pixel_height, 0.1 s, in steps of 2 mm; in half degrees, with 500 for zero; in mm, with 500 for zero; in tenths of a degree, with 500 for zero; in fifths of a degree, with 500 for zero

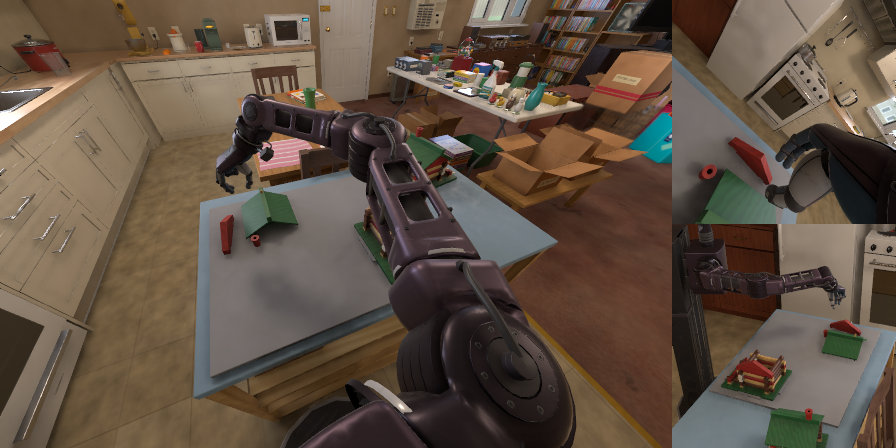R -250 346 476, -4 99 14, -96 0 -29, 28, tips 12 19 104, 20 60 105, 6 60 105, -8 33 56, -17 33 50. Base. Head -42 45. Camera 1360, 0 71 70, 100 0 0

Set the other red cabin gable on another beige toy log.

R220192499503502501501t500499500i500500500m500500500r500501499l499500499 B500500500 E500500
